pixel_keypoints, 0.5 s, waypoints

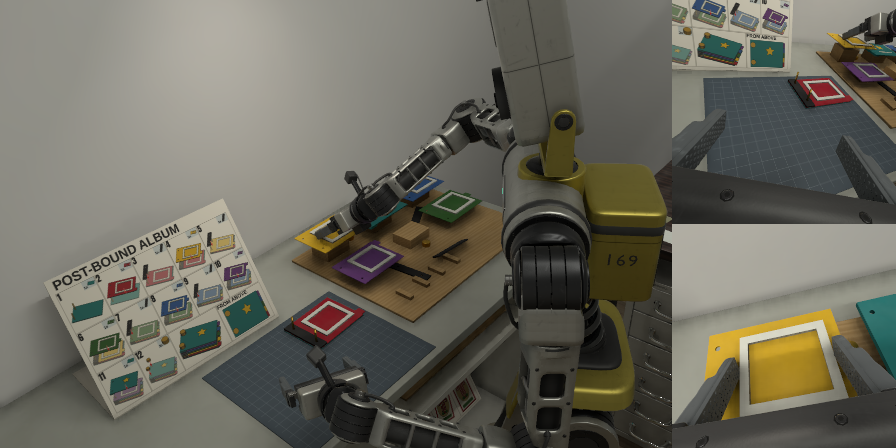R -5 5 1693, -52 29 81, 69 -42 59, 92. L -36 269 1211, -30 -11 95, 93 -25 26, 110. Base. Camera 973, -8 -85 -51

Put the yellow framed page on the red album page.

R538556395494591400522561400 L499756500 B500500500
